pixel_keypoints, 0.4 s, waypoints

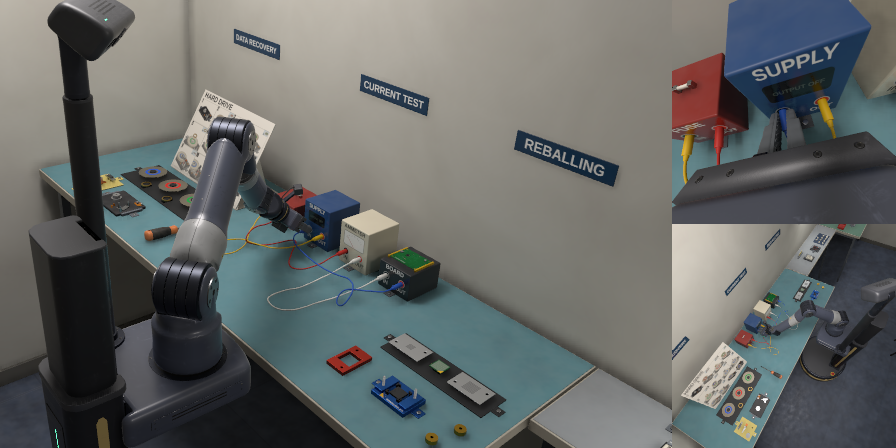R -92 11 2068, 52 36 77, 67 39 -63, 10. Base. Camera 1018, 6 -89 -46

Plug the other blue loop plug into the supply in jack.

R442479496461497500472507493 B500500500
